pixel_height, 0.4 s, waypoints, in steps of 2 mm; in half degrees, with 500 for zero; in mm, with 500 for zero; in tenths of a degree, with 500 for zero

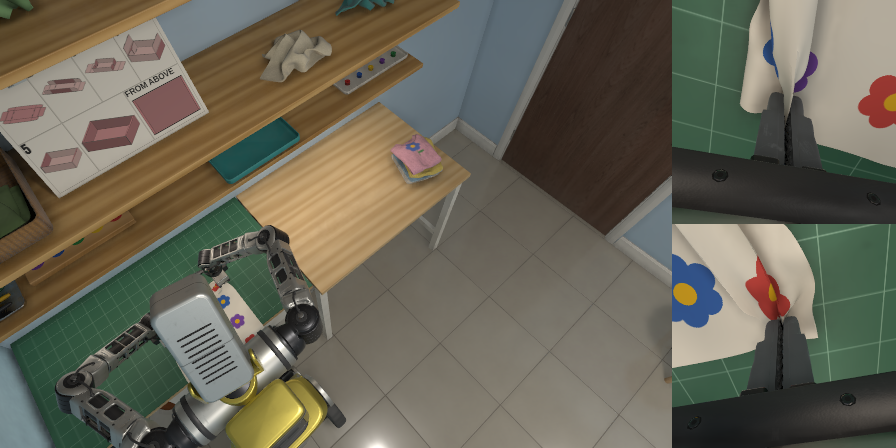R -485 1520 635, -4 100 5, -67 -6 74, 2. L -631 1521 415, -5 100 6, 67 8 -73, 3. Base. Camera 2303, -2 86 50, 100 3 0

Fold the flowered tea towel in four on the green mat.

R217276391496500496498 L167331391494500495497 B500500500
